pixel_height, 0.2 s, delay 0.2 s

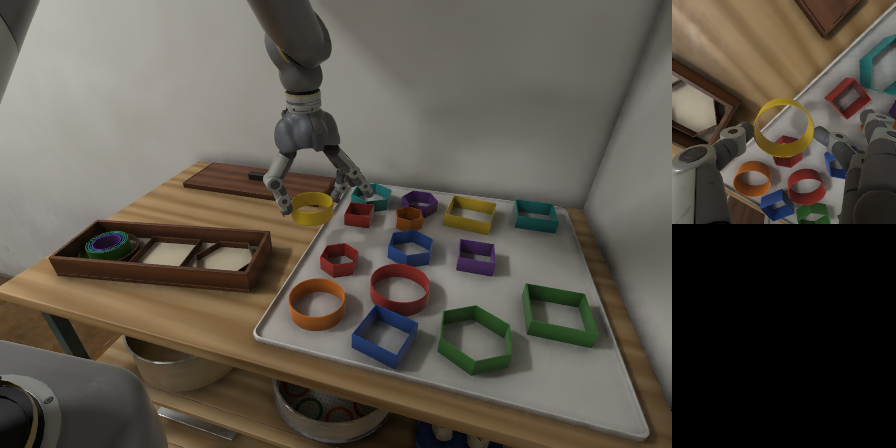R -53 350 650, 2 100 2, 91 -3 41, 80, tips 0 -53 176, 30 105 171, 0 50 178, -30 110 169. Base. Camera 458, -1 53 85, 100 2 0

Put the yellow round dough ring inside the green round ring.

R258197116500497500485t500504500i500498501m500493500r500499500 B500500500
